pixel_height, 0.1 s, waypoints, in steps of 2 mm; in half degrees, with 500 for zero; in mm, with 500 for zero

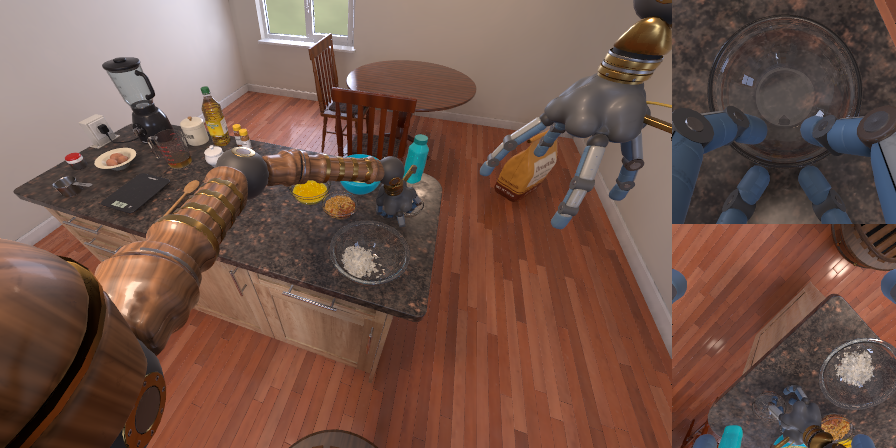R 399 326 422, 0 100 0, -94 0 33, 195, tips 0 -110 179, 109 0 179, 0 109 179, -109 0 179. L 235 736 757, 29 90 33, 95 -31 1, 45, tips 0 33 179, 32 0 179, 0 -32 179, -32 0 178. Camera 1685, 0 73 69, 100 0 0

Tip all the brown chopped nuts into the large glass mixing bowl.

R549178680500500500500 L395202501499500499501t500500500i500500500m500500500r500500500
